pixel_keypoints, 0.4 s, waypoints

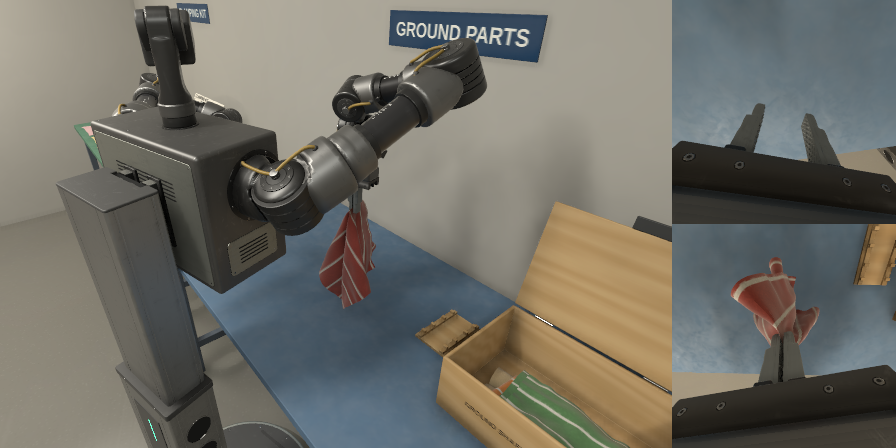R 49 -43 1064, 0 87 50, 79 31 -54, 2. L -346 -74 1438, 1 87 50, 22 49 -85, 46. Base. Camera 803, -1 -87 -49

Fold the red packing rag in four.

R495405516492467515496470519 L399420500406473502400462498 B500500500
